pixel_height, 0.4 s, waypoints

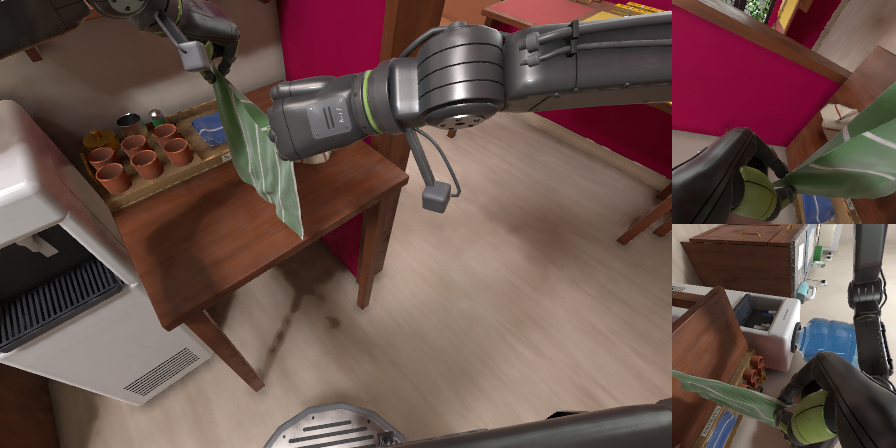R -59 257 344, -36 57 74, -90 0 -44, 0, tips 13 41 123, 17 52 124, 7 45 63, -11 43 56, -22 42 51. L -198 259 514, -29 89 36, -67 7 -73, 0, tips 14 -39 124, 17 -52 124, 6 -45 63, -10 -43 56, -22 -41 51. Base. Head -8 52. Camera 535, 0 79 61, 100 0 0

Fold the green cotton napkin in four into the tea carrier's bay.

R300156249501500500500t503508497i502490495m500500500r500500500l501499501 L223084261501499500500t502489496i502510496m500500501r500500500l501501501 B500500500 E500500
